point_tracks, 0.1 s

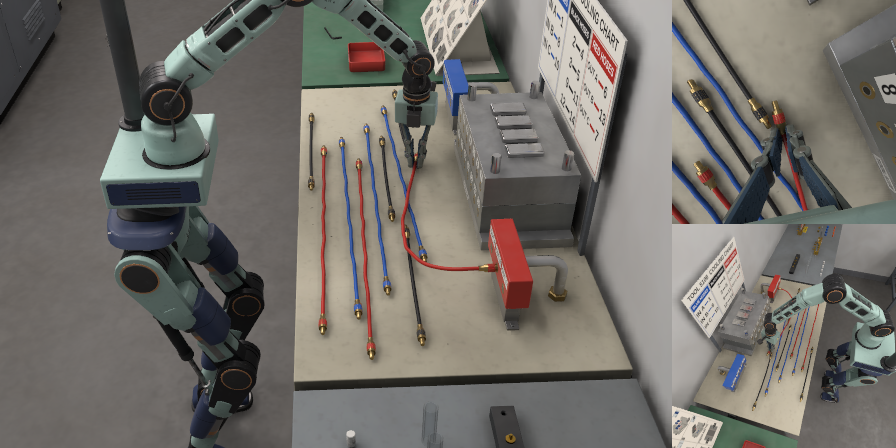R 199 -163 1949, 6 75 66, 97 10 -20, 9. Base. Camera 1095, -3 -79 -61
0: (415.2, 117.7, 1.870)
1: (408.9, 157.4, 1.952)
2: (420.6, 158.4, 1.947)
base: (0.000, 0.000, 0.000)

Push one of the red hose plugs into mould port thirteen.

0: (415.3, 112.6, 1.862)
1: (410.9, 152.8, 1.943)
2: (419.0, 153.6, 1.939)
